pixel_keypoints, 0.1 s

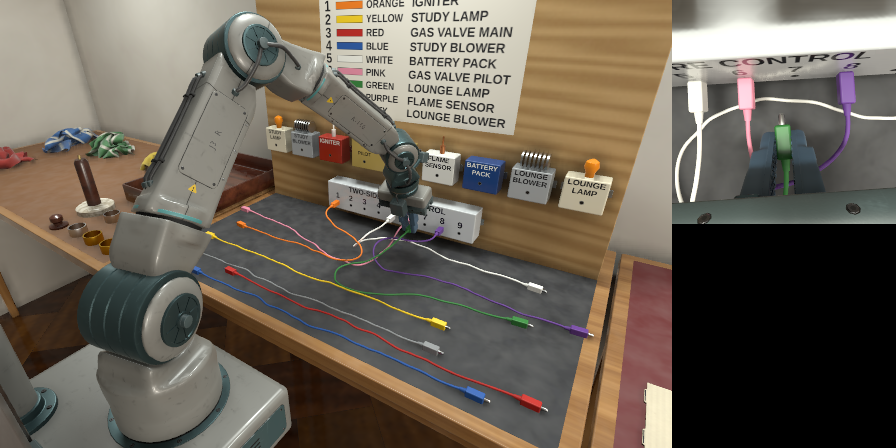R 176 5 974, 23 68 69, 83 23 -50, 12. Base. Camera 528, -3 -89 -46

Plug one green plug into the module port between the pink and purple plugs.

R572451511574504507581508513 B500500500
